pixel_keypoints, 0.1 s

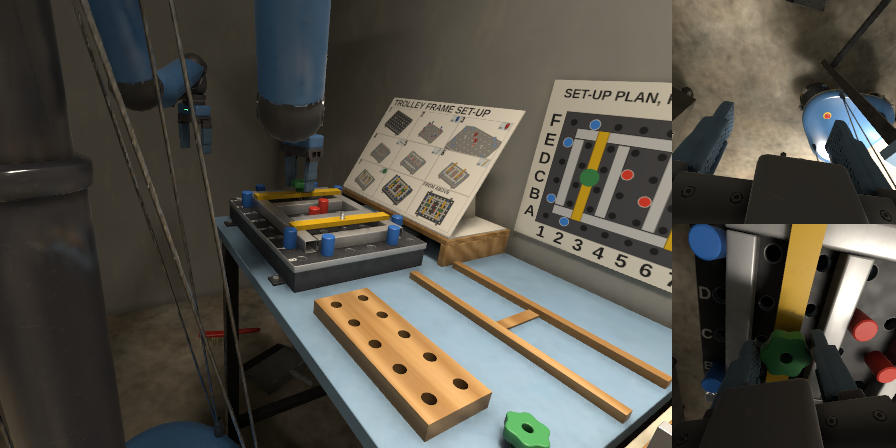R -88 -98 896, -8 93 35, 78 28 -56, 52. L -426 -234 1109, -9 94 34, 81 27 -52, 94. Base. Camera 331, 9 -94 -34

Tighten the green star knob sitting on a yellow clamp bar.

R466365499450436482478442517 L358322500 B500500500
